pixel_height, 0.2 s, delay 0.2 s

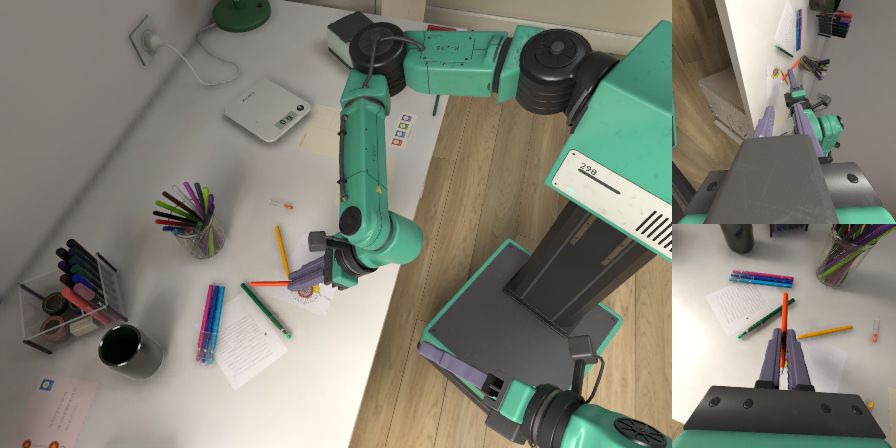R -109 735 328, -72 70 3, 3 -1 100, 7. L 101 598 160, -63 51 58, -61 -79 4, 28. Camera 800, -4 86 52, 100 5 0

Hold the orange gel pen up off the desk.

R313273080502434500493 L432351199500500500500
